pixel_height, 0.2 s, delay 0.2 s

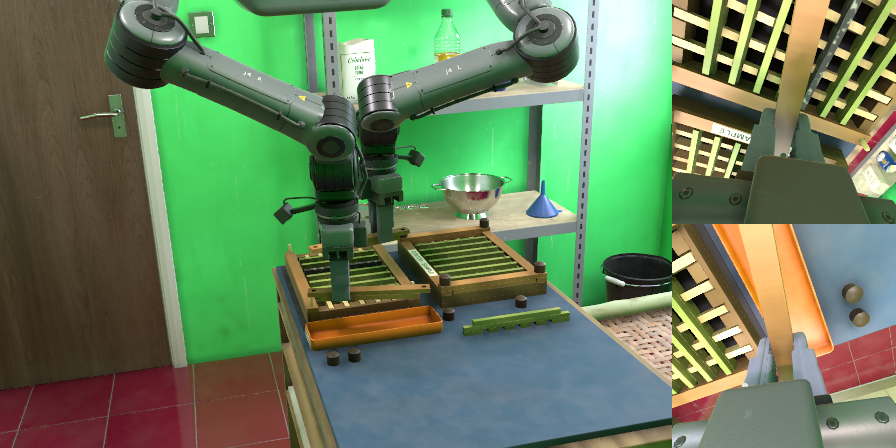R -19 500 1116, 0 100 0, -2 0 -100, 19. L 61 480 1322, 0 100 0, -39 0 92, 19. Base. Camera 594, -2 33 95, 100 5 0

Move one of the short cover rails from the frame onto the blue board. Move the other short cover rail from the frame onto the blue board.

R349320076500525500481 L406253105500486501481 B500500500
